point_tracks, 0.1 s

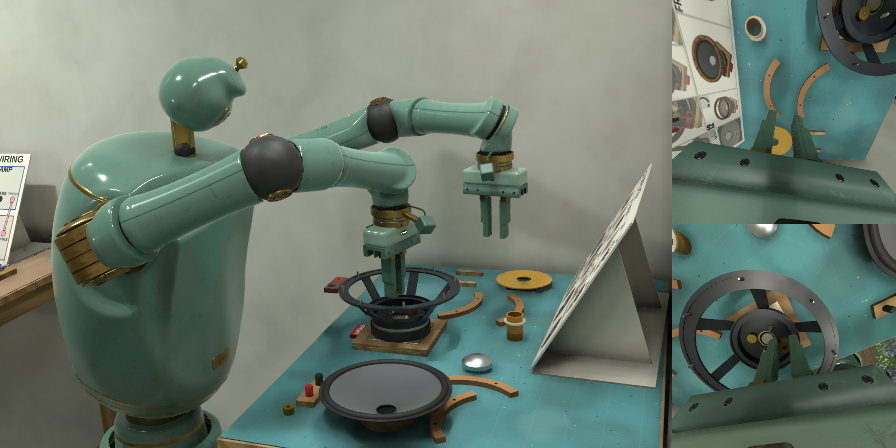R 103 114 1448, 6 96 27, -61 25 -75, 15. L 304 13 1563, 6 96 27, -84 -9 54, 22. Base. Camera 616, -7 -96 -27
0: (390.5, 222.4, 1.416)
1: (399.1, 284.7, 1.462)
2: (388.0, 290.9, 1.435)
10: (493.9, 167.8, 1.531)
11: (484.3, 228.5, 1.575)
12: (505.3, 230.7, 1.552)
base: (0.000, 0.000, 0.000)

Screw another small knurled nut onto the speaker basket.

0: (400.8, 235.7, 1.434)
1: (407.3, 298.2, 1.474)
2: (401.4, 301.9, 1.458)
10: (494.0, 167.9, 1.531)
11: (484.3, 228.6, 1.574)
12: (505.3, 230.8, 1.552)
base: (0.000, 0.000, 0.001)
